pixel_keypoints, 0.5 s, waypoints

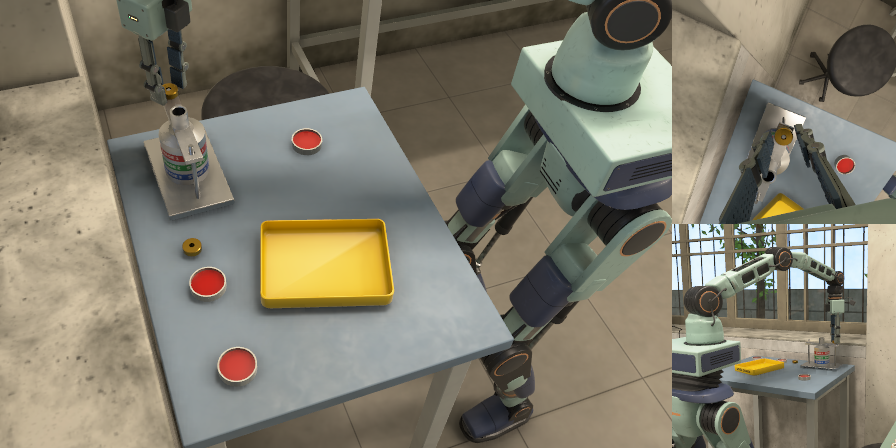R -272 -228 1169, -6 62 78, 51 -65 56, 39. Base. Camera 929, 5 -63 -78

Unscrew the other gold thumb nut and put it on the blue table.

R322196500313288513351291487 B500500500
